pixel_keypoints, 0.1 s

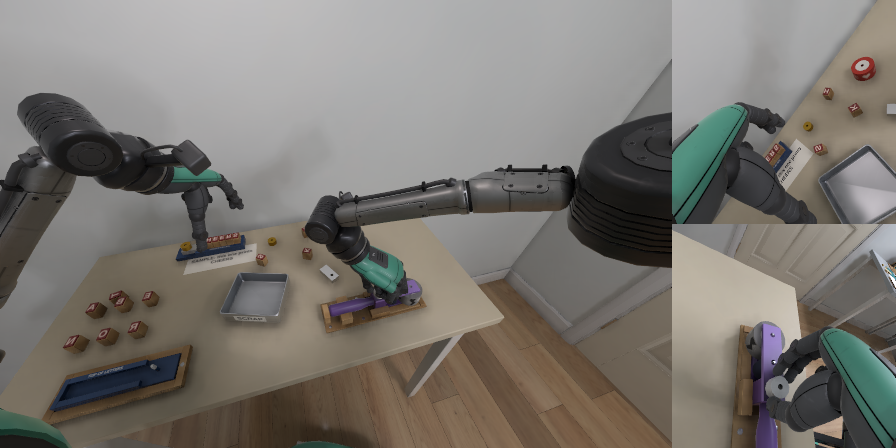R 94 141 483, 3 76 65, 98 10 -16, 23, tips 15 28 124, 24 66 125, 6 66 125, -10 40 66, -21 39 60. L -215 -3 417, 2 76 65, -16 65 -75, 96, tips 15 12 123, 23 -106 124, 6 -106 125, -10 -40 67, -22 -39 60. Base. Camera 488, -2 -76 -65

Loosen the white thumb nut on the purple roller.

R549540500534594499551598501t500499500i500497500m500495500r500501500l501500500 L356406499t500500500i499500500m500500500r500500500l500500500 B500500500
